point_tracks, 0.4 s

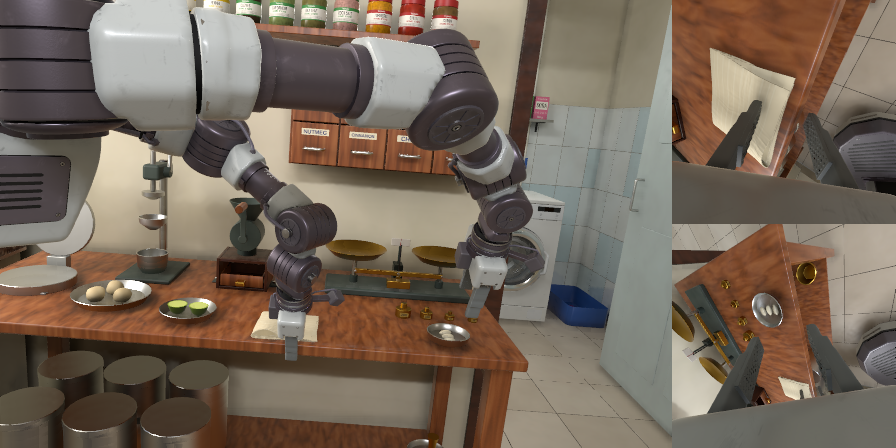R 244 140 904, -6 76 65, -5 65 -76, 57. L -86 240 989, -7 74 67, -4 66 -75, 56. Camera 438, 8 -98 -20
0: (484.3, 251.9, 0.826)
1: (464.5, 283.4, 0.933)
2: (470.9, 315.5, 0.875)
10: (292.8, 304.3, 0.909)
11: (290.1, 358.4, 0.961)
12: (294.2, 326.5, 1.017)

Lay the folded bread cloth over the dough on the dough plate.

0: (484.1, 251.9, 0.826)
1: (464.3, 283.4, 0.934)
2: (470.7, 315.5, 0.875)
10: (290.7, 310.9, 0.884)
11: (288.9, 361.0, 0.944)
12: (291.9, 337.2, 0.985)
